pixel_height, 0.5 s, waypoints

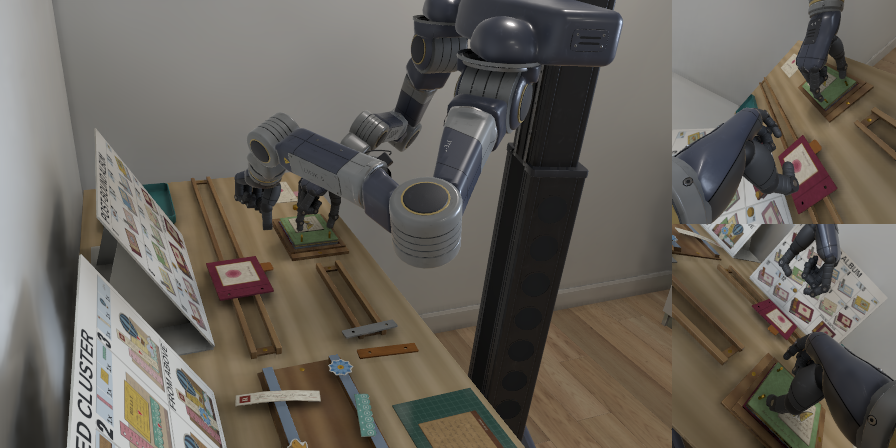R -20 576 1164, -13 99 -11, -81 -17 -56, 42, tips 15 8 124, 15 86 125, 6 43 74, -10 40 66, -22 39 59. L -117 503 1020, -10 100 2, 25 5 -97, 26, tips 16 -18 106, 16 -75 108, 6 -44 74, -10 -40 66, -21 -39 60. Base. Camera 639, 2 44 90, 100 -4 0

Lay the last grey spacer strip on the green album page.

R334251063505436523499t500500500i500500500m500500500r500500500l500500500 L263217141500501495501t500500500m500500500r500499499l500500500 B500500500
